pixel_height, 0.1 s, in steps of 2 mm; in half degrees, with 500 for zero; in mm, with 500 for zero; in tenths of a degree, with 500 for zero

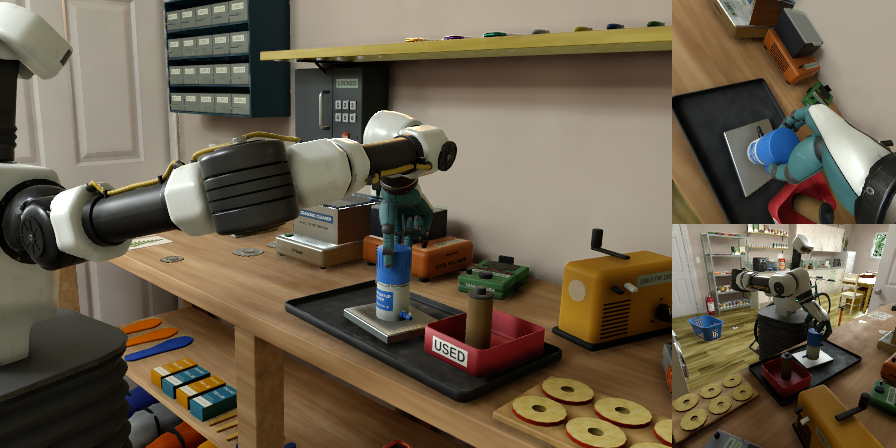R 102 276 991, -4 99 -10, 37 10 92, 52, tips 15 13 124, 24 80 125, 6 79 125, -10 43 56, -22 42 51. Base. Camera 1307, 0 22 98, 100 -1 0

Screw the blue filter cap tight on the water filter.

R394255515500503499505t500497500i500504500m500504500r500500500l500500500 B500500500
